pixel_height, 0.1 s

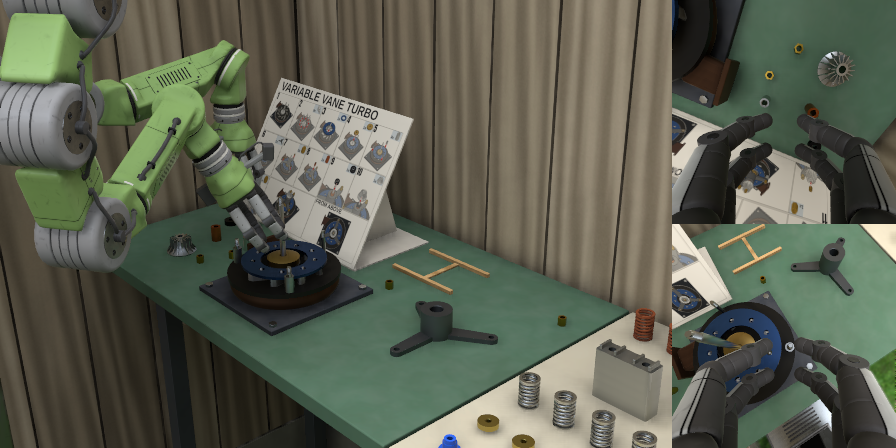R -127 622 1405, 50 86 9, 17 0 -99, 22, tips 18 -19 147, 18 19 147, -18 19 146, -18 -19 146. L -219 663 1705, -1 100 0, -90 -1 44, 25, tips 19 21 147, 18 -20 147, -18 -21 147, -18 21 147. Base. Camera 773, -1 40 92, 100 3 0

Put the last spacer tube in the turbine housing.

R300239150495500525499i500500500m500500500r500499500 L249211075500539499499i500500500m500500500r500500500 B500500500
